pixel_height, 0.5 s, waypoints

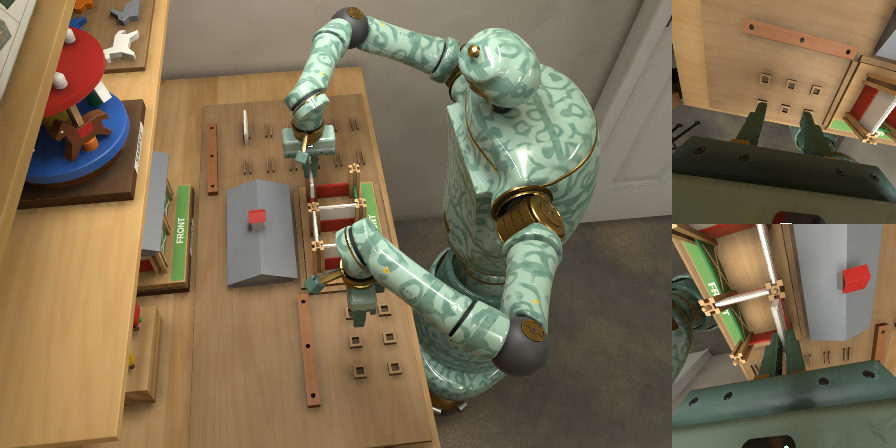R -62 999 904, 0 100 0, -99 0 -11, 7. L 37 989 543, -1 100 0, -11 0 99, 46. Base. Camera 1193, 0 80 60, 100 0 0

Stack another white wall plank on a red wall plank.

R310173187500500500493 L356308204
